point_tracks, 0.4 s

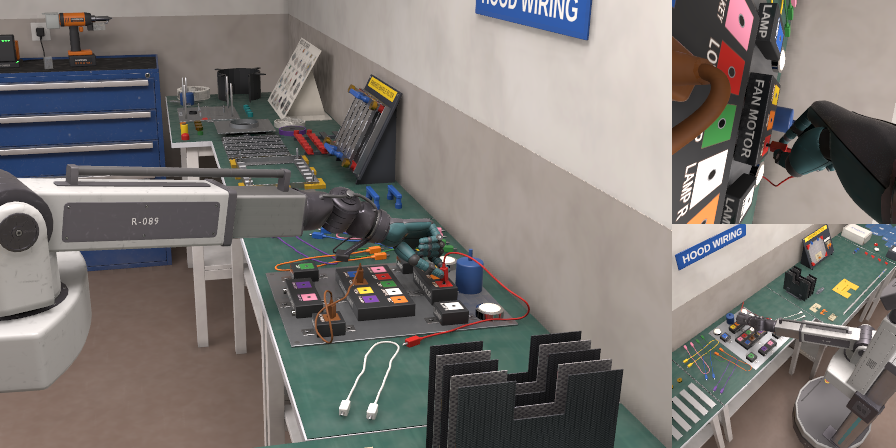R 199 90 1619, 67 70 -25, 60 -31 74, 0, tips 15 41 122, 15 64 122, 7 33 70, -8 29 64, -17 31 57. Base. Camera 678, 0 -95 -33
0: (395.8, 225.9, 1.649)
1: (436.2, 271.6, 1.612)
2: (441.4, 267.9, 1.626)
3: (0.015, 0.041, 0.122)
4: (0.015, 0.064, 0.122)
5: (0.007, 0.033, 0.070)
6: (-0.008, 0.029, 0.064)
7: (-0.017, 0.031, 0.057)
base: (0.000, 0.000, 0.000)

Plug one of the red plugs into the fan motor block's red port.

0: (402.6, 219.7, 1.636)
1: (437.1, 271.5, 1.611)
2: (442.6, 267.7, 1.626)
3: (0.017, 0.054, 0.117)
4: (0.018, 0.049, 0.119)
6: (-0.009, 0.029, 0.063)
7: (-0.016, 0.031, 0.058)
